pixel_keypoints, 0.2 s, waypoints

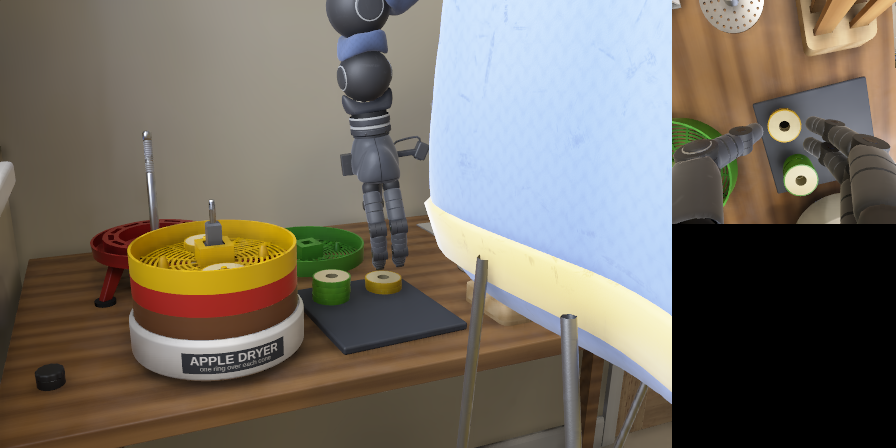R 74 35 1005, 13 95 29, 11 28 -95, 54, tips 0 -39 177, 15 38 178, -15 38 178. Base. Camera 400, 0 -96 -28

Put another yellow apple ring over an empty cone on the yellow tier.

R536437506540535510550561501t500495500i500505500m500505500 B500500500
